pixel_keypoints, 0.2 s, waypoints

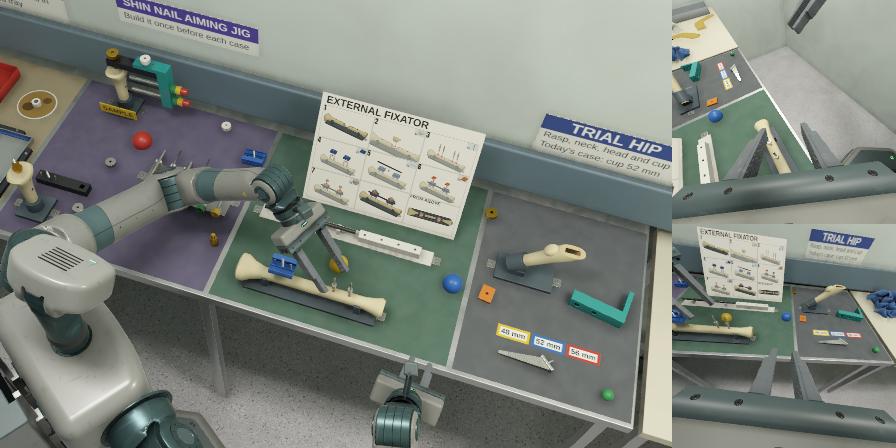R 169 291 1506, 26 -22 94, 92 35 -17, 26. L -8 120 1672, 49 79 36, -65 61 -46, 61. Base. Camera 1635, 6 -55 -83

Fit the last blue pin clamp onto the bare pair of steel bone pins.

R572750500571705500592718500 L458500512478576517497534521 B500500500
